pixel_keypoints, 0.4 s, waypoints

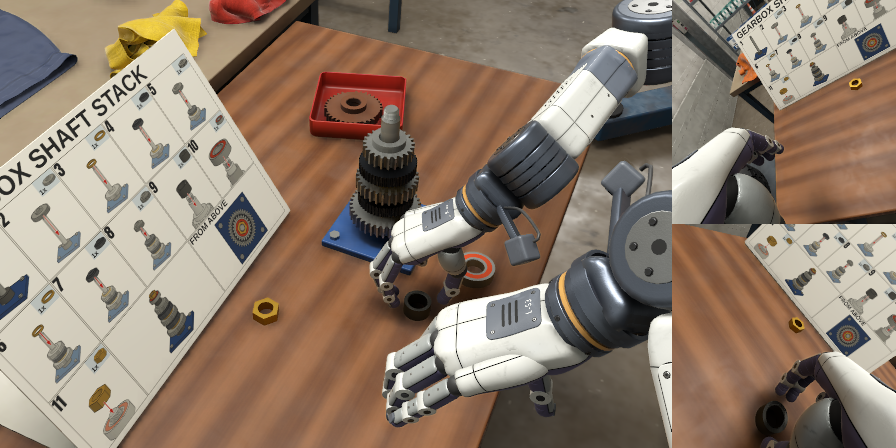R 101 86 886, 0 73 69, -100 -4 4, 45, tips 15 17 124, 24 77 125, 7 77 125, -10 40 66, -22 39 59. L 111 139 591, 0 73 69, 99 11 -11, 96, tips 15 12 123, 21 -106 124, 4 -106 125, -13 -107 122, -28 -104 102. Base. Camera 1435, 0 -73 -69

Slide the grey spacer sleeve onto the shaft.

R588510512607616511554614510t500499500i500500500m500500500r500500501l500500500 L656608500
